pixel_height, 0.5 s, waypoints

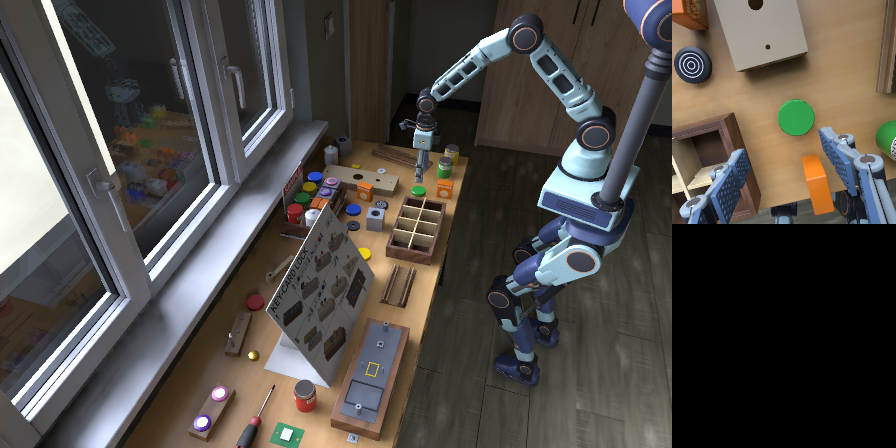R 275 1098 1527, 0 100 -1, 32 0 95, 77. Base. Camera 1214, -2 66 75, 100 3 0

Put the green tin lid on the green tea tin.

R420171097501500499500
